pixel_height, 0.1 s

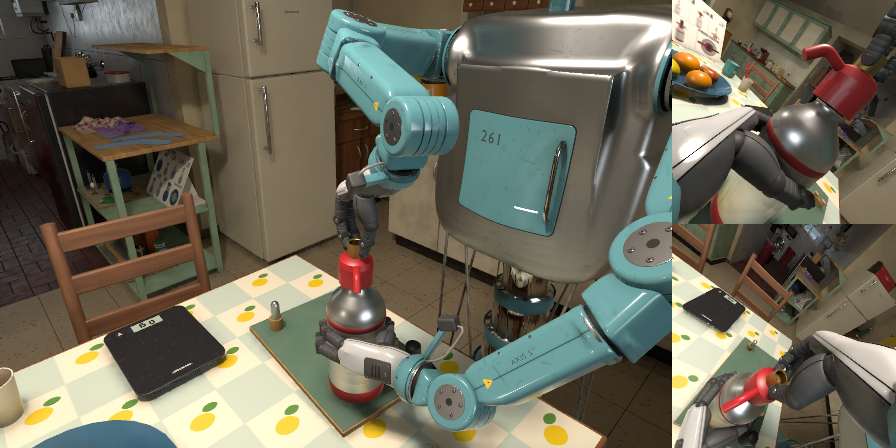R 27 307 582, 0 100 1, -49 -1 87, 16, tips 16 32 124, 24 64 125, 6 61 124. L 21 461 589, -13 17 98, 99 0 13, 89, tips 15 7 123, 21 -98 125, 3 -96 126. Base. Camera 594, -1 42 91, 100 2 0

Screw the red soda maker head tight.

R356244287499513500501t499499500i500500500m501502500 L354325133500500500485t501466502i499523502m500513500 B500500500
